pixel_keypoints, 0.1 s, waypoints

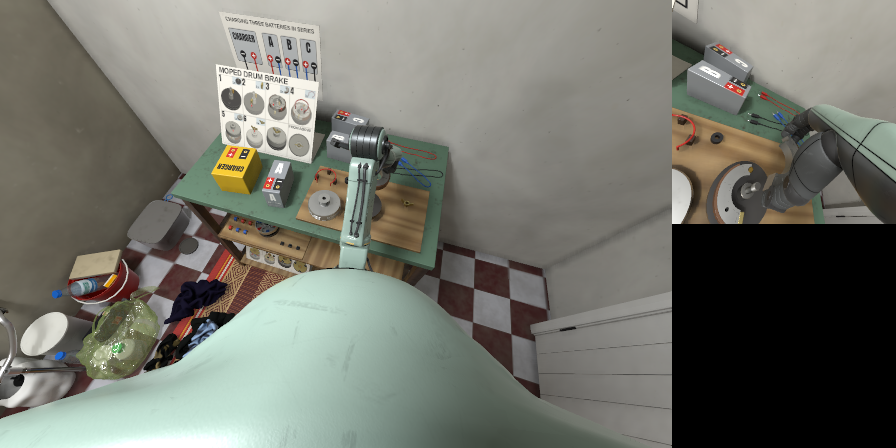R 129 -154 793, 1 51 86, 60 -69 41, 91, tips 20 3 149, 31 115 150, 8 112 150, -13 52 68. Camera 770, 0 -51 -86

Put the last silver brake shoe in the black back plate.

R540412539531466533539434534t500515501i499489502m500498500r500500500
